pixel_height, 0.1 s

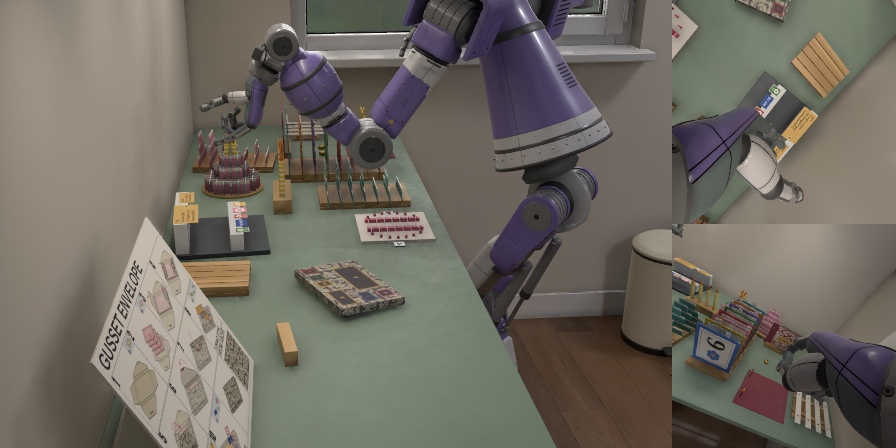R 242 448 2365, -10 99 -10, -99 -10 1, 0, tips 33 78 94, 29 110 121, 5 40 64, -10 38 59. L -260 464 1718, -93 36 6, -35 -93 14, 40, tips 15 -11 126, 16 -86 128, 5 -46 95, -10 -40 66. Base. Camera 730, 0 37 93, 100 1 0

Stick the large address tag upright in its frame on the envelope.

R423055282t500500501i500501500m500500500r500500500 L213123266500500500556t500524497i506480497m500445532r501500500 B500500500
